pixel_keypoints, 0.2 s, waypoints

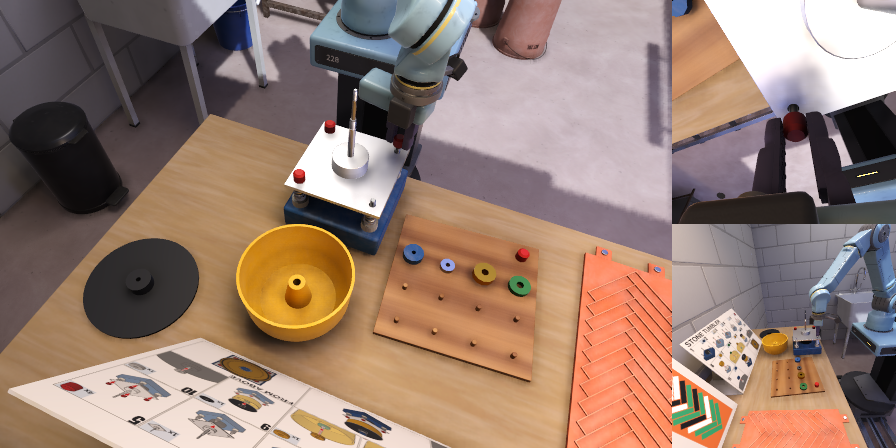R 104 -128 672, -3 58 81, -83 -47 31, 17. Base. Camera 605, 3 -58 -82

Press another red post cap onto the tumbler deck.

R581278506573381510561373502
